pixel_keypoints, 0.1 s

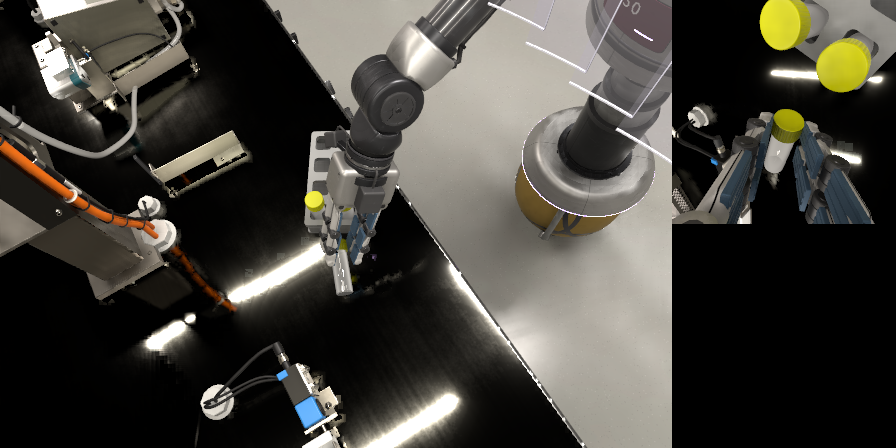R 10 33 761, -20 74 64, 94 -4 33, 29. Camera 807, -13 -38 -91

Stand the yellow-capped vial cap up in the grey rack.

R525402441492494461516491459
